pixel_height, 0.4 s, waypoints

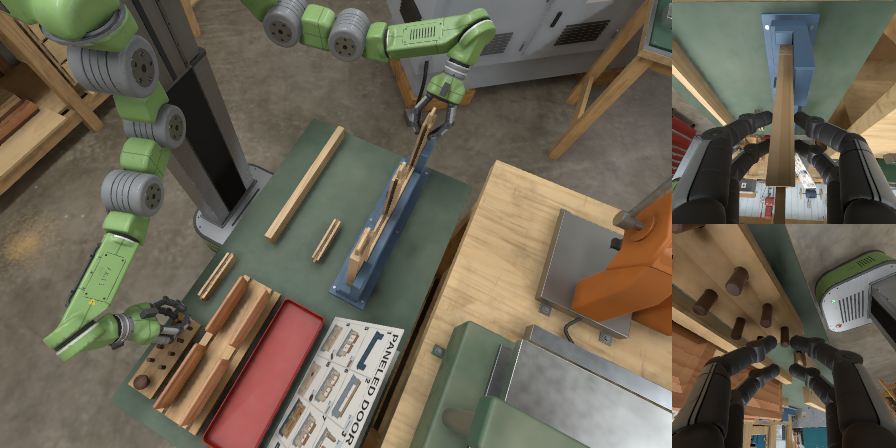R -394 919 161, 41 87 29, -57 0 82, 13, tips 19 -15 145, 18 15 144, -18 13 145, -18 -13 145. L 254 746 630, -30 82 -49, 87 3 -50, 21, tips 19 18 145, 18 -19 145, -18 -19 146, -18 18 145. Base. Camera 972, 1 91 42, 100 -1 0

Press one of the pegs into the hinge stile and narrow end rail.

R180316051500500500498t500502501i500499502m500499502r500503502 L430120258500500500513t500507501i500495500m500494500r500507501 B500500500
